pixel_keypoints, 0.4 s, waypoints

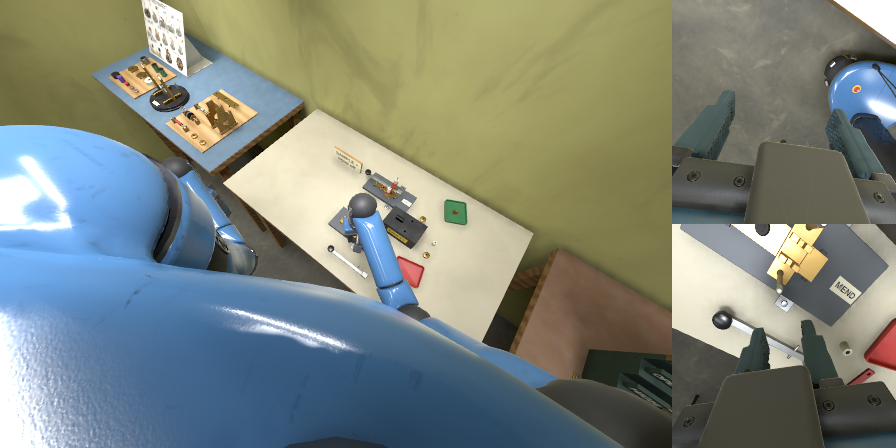R 71 49 810, 0 43 90, 100 -8 4, 35. L -451 -56 839, 0 43 90, 93 34 -16, 94. Base. Camera 855, 0 -43 -90

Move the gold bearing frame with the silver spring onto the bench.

R526471506515493512529500499 B500500500
